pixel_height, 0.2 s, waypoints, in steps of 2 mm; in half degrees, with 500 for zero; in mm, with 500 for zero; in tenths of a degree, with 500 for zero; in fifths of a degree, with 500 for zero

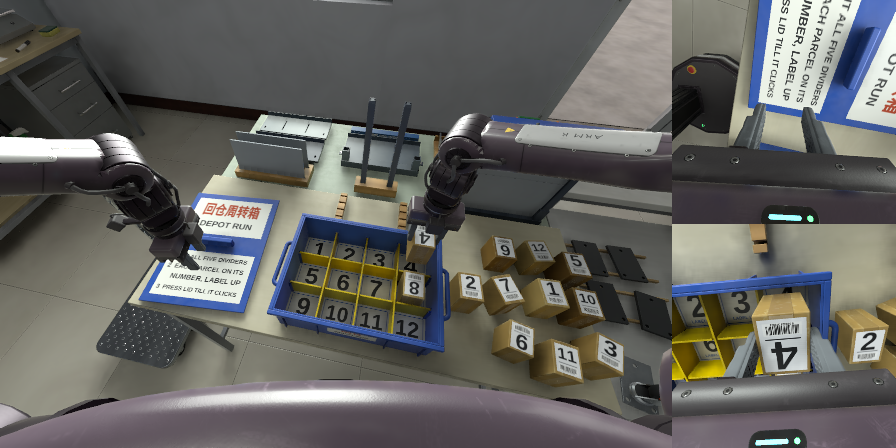R 217 558 362, 1 100 0, 98 -1 -20, 52. L -324 550 303, 0 100 0, 0 0 100, 40. Base. Head 0 54. Camera 1512, 0 81 58, 100 0 0

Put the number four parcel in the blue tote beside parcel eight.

R418246455501500500495 L196255481500500500500 B500500500
